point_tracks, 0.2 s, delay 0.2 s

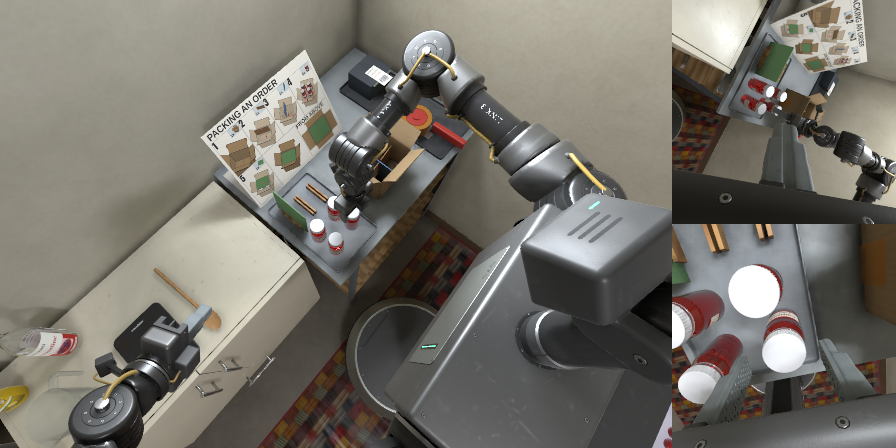R 49 -42 993, 3 36 93, 66 -71 25, 66. L -239 161 607, 24 -46 86, 17 -85 -50, 0. Base. Camera 1036, -2 -36 -93
0: (352.6, 190.6, 0.881)
1: (342.0, 219.1, 0.982)
2: (361.0, 198.8, 1.004)
10: (156.0, 366.8, 0.505)
11: (202.3, 308.0, 0.602)
12: (202.5, 315.9, 0.612)
base: (0.000, 0.000, 0.000)

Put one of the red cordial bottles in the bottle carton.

0: (352.7, 193.9, 0.898)
1: (342.2, 221.5, 1.000)
2: (360.9, 201.5, 1.021)
10: (155.9, 367.0, 0.505)
11: (202.2, 308.2, 0.602)
12: (202.5, 316.1, 0.612)
